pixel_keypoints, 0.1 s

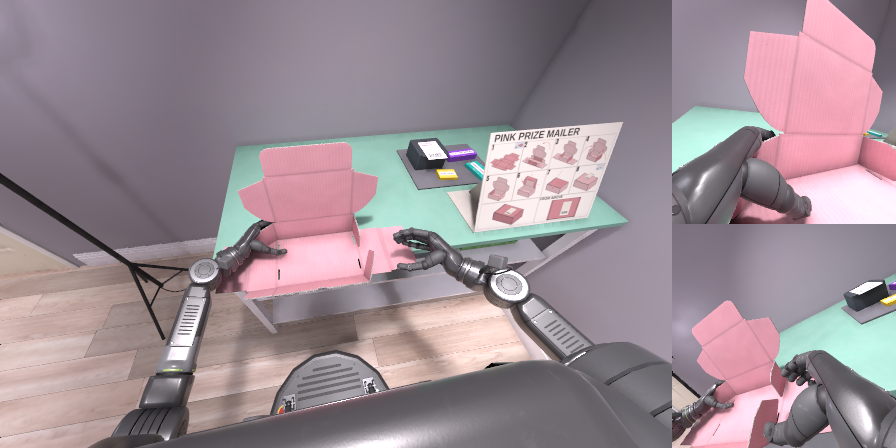R 162 67 564, -94 15 30, 4 -83 56, 67, tips 15 6 124, 21 88 125, 4 88 125, -12 89 122, -28 91 109. L -167 41 689, 81 9 58, 9 96 -26, 74, tips 25 -3 123, 21 -92 126, 4 -92 126, -12 -93 122, -27 -95 107. Base. Head -10 50. Camera 1391, 0 -62 -78

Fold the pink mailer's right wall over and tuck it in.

R627563524578590501573539513t500500500i500499500m500501500r500500499l500500500 L407520514447548510447499514t486513497i500500500r500500500l499500499 B500500500
